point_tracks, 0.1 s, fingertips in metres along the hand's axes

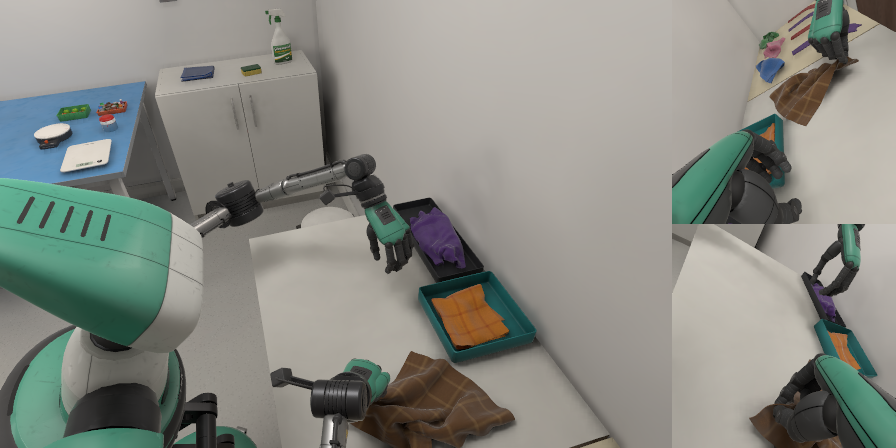R 37 325 780, 6 78 62, 35 -60 72, 0, tips 16 44 123, 18 54 124, 7 45 63, -10 43 56, -22 41 51. L 108 86 976, 5 78 62, -55 -50 67, 32, tips 15 -23 124, 21 -70 125, 4 -70 125, -13 -71 122, -28 -73 110. Base. Camera 802, -5 -78 -63
0: (353.7, 363.2, 0.706)
1: (353.9, 406.5, 0.773)
2: (357.3, 396.7, 0.787)
3 thumb: (0.016, 0.044, 0.123)
4 index: (0.018, 0.054, 0.124)
5 middle: (0.007, 0.045, 0.063)
6 ring: (-0.010, 0.043, 0.056)
7 little: (-0.022, 0.041, 0.051)
10: (383.5, 219.2, 0.901)
11: (375.6, 254.3, 0.994)
12: (389.8, 267.0, 0.959)
13 thumb: (0.015, -0.023, 0.124)
14 index: (0.021, -0.070, 0.125)
15 middle: (0.004, -0.070, 0.125)
16 ring: (-0.013, -0.071, 0.122)
17 little: (-0.028, -0.073, 0.110)
base: (0.000, 0.000, 0.000)

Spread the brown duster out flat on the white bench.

0: (349.4, 365.0, 0.704)
1: (349.9, 407.8, 0.772)
2: (352.9, 397.8, 0.787)
3 thumb: (0.018, 0.065, 0.112)
4 index: (0.021, 0.031, 0.112)
6 ring: (-0.010, 0.043, 0.055)
7 little: (-0.021, 0.041, 0.051)
10: (383.5, 219.2, 0.901)
11: (375.7, 254.3, 0.994)
12: (389.8, 267.0, 0.959)
